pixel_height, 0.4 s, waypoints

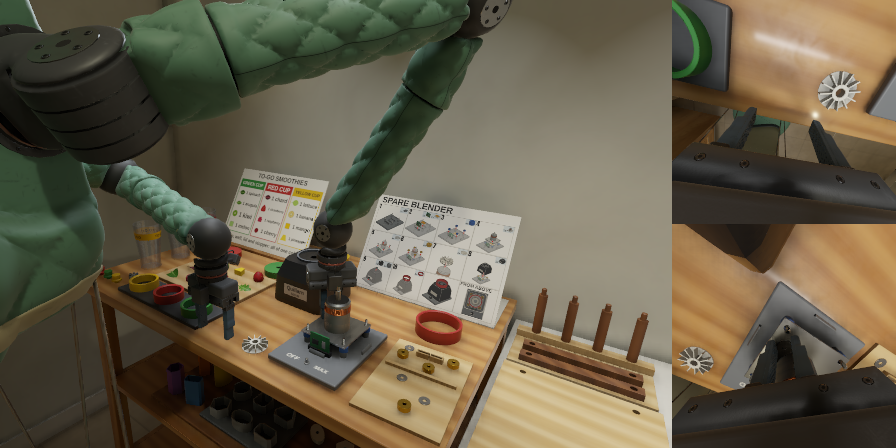R 2 465 830, 0 100 0, 97 0 23, 21. L -253 476 767, 1 100 0, 84 -1 -54, 74. Base. Camera 524, 1 28 96, 100 -3 0

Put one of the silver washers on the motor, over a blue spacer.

R331296092500500500496 L214326048 B500500500
